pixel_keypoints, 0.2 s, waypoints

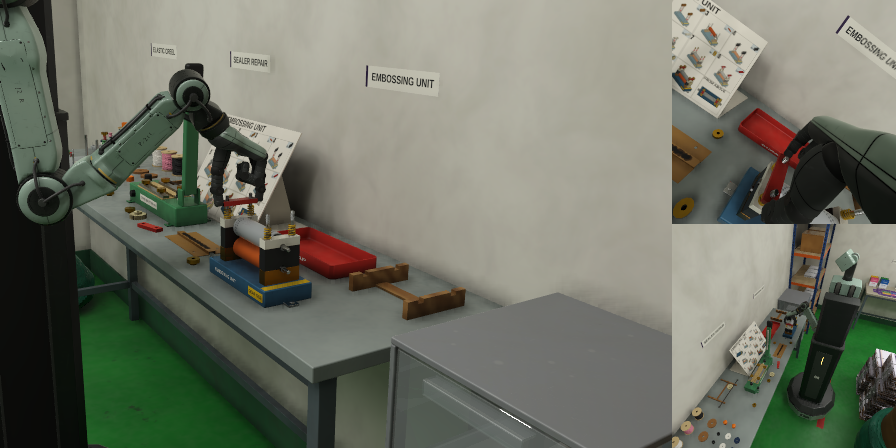R -207 -60 1556, -6 95 30, 83 -12 55, 51, tips 19 9 149, 19 103 151, 8 54 76, -14 52 67. Base. Camera 534, 3 -96 -26

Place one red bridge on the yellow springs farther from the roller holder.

R405379502392463504415459499t500501500i500500500m500499501r500499500 B500500500
